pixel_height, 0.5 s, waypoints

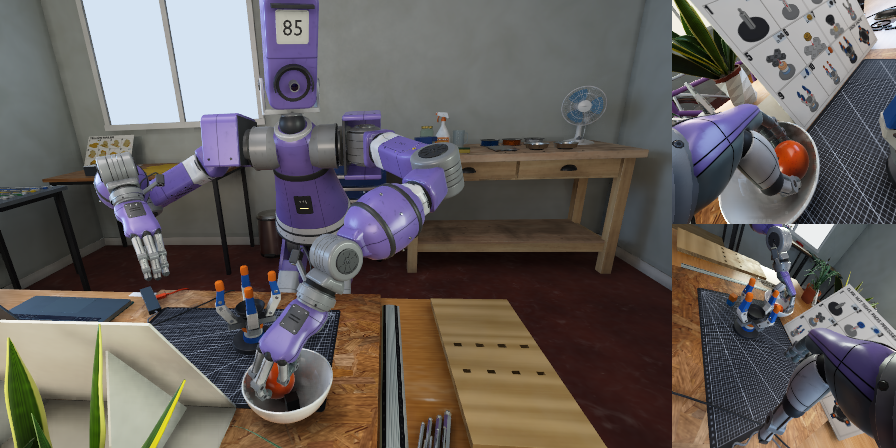R -408 308 711, -1 100 0, 63 1 -77, 96, tips 15 -12 123, 21 106 124, 4 106 125, -13 107 122. L -115 423 484, -17 98 12, 58 0 82, 49, tips 15 -15 124, 24 -79 126, 7 -79 125, -10 -40 62. Base. Camera 479, -1 32 95, 100 4 0

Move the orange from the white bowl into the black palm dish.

R154262171t500500500i500500500m500500500r500500500 L274350104499499500485t500489499i499506499m500506499r500499495
